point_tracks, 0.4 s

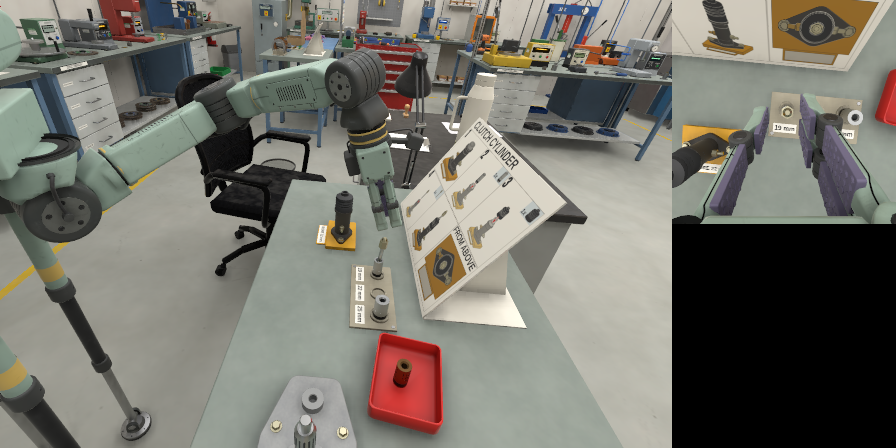R 94 -19 637, 27 80 54, 3 56 -83, 30. Camera 485, 6 -83 -55
0: (371.9, 154.5, 0.572)
1: (383.3, 205.7, 0.657)
2: (387.3, 219.9, 0.616)

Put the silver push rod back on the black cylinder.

0: (372.1, 161.6, 0.575)
1: (384.2, 211.8, 0.660)
2: (387.9, 226.2, 0.619)
